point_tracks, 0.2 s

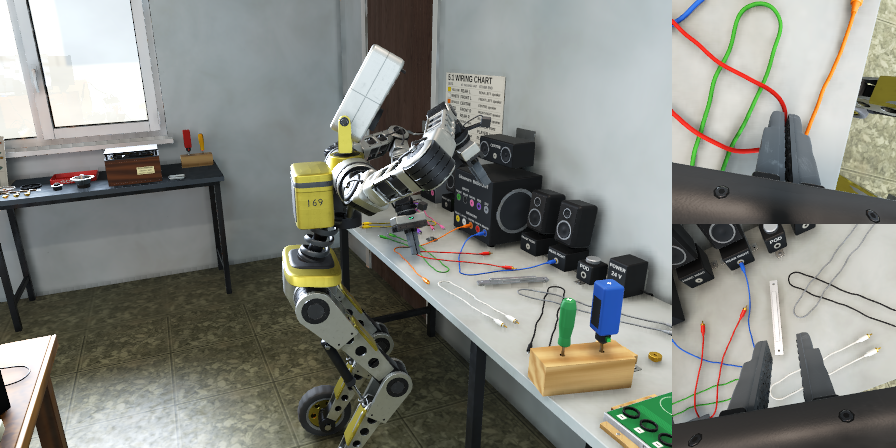R 392 -120 1400, 60 72 35, 15 32 -93, 23. L 262 88 1732, 21 97 -12, -93 16 -35, 2. Base. Camera 698, -4 -94 -33
0: (458.8, 143.1, 1.358)
1: (478.7, 176.1, 1.420)
2: (485.4, 180.0, 1.379)
10: (406.1, 214.6, 1.747)
11: (411.5, 250.4, 1.728)
12: (417.3, 249.2, 1.736)
base: (0.000, 0.000, 0.000)

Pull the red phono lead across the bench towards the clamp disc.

0: (458.8, 143.3, 1.358)
1: (478.7, 176.3, 1.420)
2: (485.5, 180.2, 1.379)
10: (403.9, 217.8, 1.768)
11: (409.3, 253.2, 1.750)
12: (414.6, 252.1, 1.757)
